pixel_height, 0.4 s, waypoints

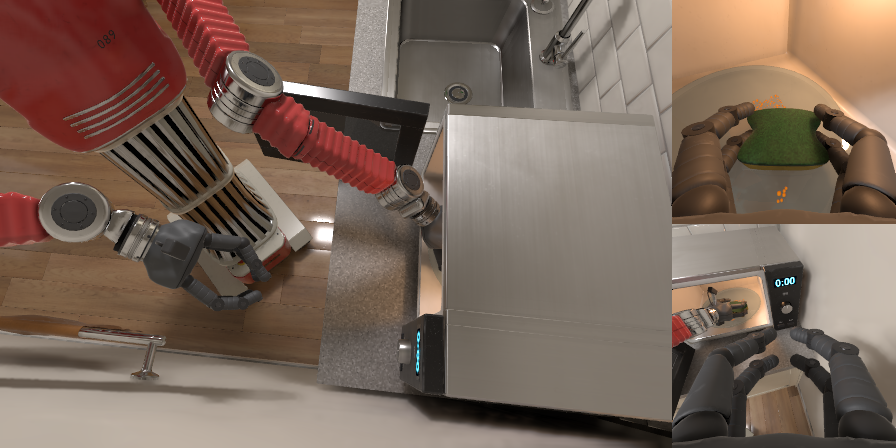R -145 543 95, 80 53 -28, -34 0 -94, 14, tips 18 -15 146, 18 15 146, -18 15 147, -18 -15 146. L 265 783 186, 73 47 -50, -56 0 -83, 66, tips 18 41 147, 18 -41 146, -18 -40 146, -18 42 147. Camera 867, -4 94 33, 100 4 0

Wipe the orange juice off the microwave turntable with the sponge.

R253283325500500500501t500500500i500500500m500501500r500500500 L452266091507520508501t500500500i500500500m500508499r500491499
